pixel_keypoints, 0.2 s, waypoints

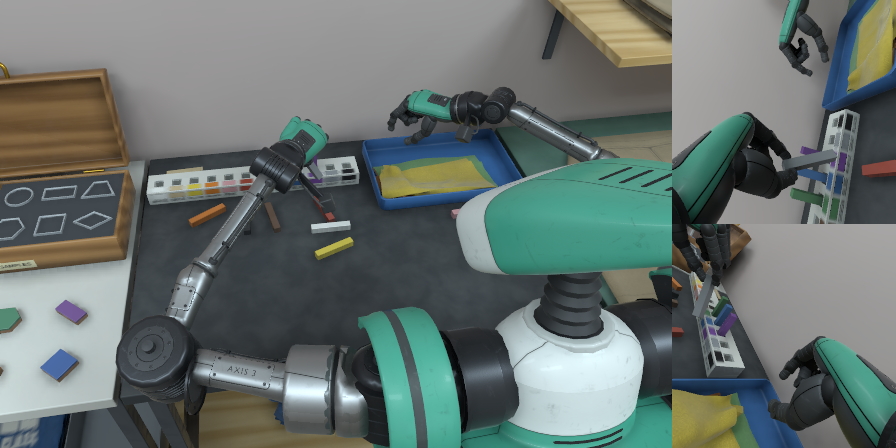R 140 -197 1157, -42 44 79, -77 -64 -5, 17, tips 15 24 124, 15 69 126, 6 43 74, -10 40 66, -21 39 59. L -63 -139 1063, -21 9 97, -61 77 -20, 3, tips 15 -34 125, 16 -59 126, 7 -44 69, -9 -41 61, -21 -40 55. Base. Camera 1593, 1 -70 -72

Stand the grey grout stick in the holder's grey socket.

R594311500t501501499i500500500m500500500r501500500l500500500 L487372506473395507479386505t500495499i501505499m500500500r500500500l500500500 B500500500
